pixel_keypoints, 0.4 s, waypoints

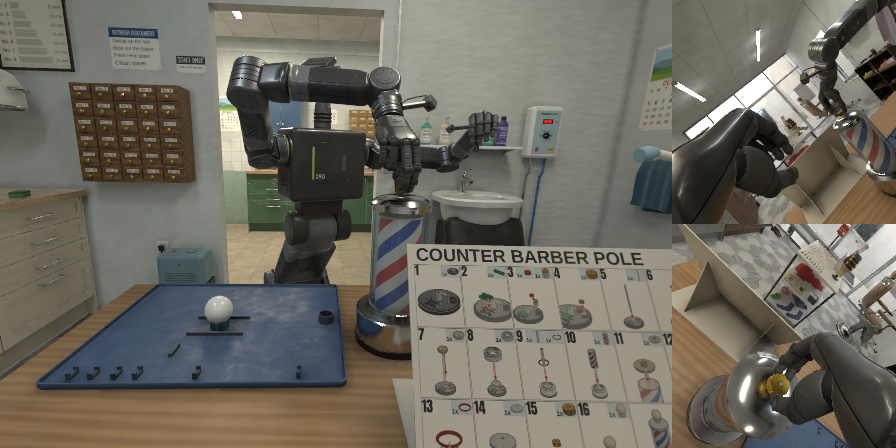R 132 -79 650, -1 98 20, 16 20 -97, 22, tips 14 29 124, 24 66 125, 6 66 125, -10 43 56, -22 42 51. L 389 -224 911, -25 84 -49, 34 55 76, 16, tips 15 -31 124, 21 -62 125, 4 -62 126, -12 -62 122, -28 -65 109. Base. Camera 397, 2 -98 -22

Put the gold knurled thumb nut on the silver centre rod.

R569345499568438483562440515t501512497i499493498m500493497r500499500l501499501 L639336500637386500637372500i500499500m500500500r500500500l500500500 B500500500
